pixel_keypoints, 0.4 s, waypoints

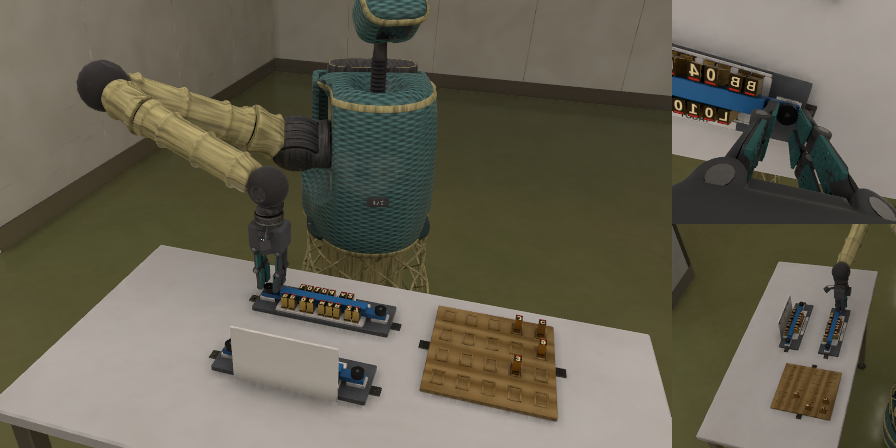R -147 124 1342, -2 87 48, -95 -17 26, 25. Base. Camera 1703, 2 -87 -49

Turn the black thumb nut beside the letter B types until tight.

R434513499443584498429577501 B500500500
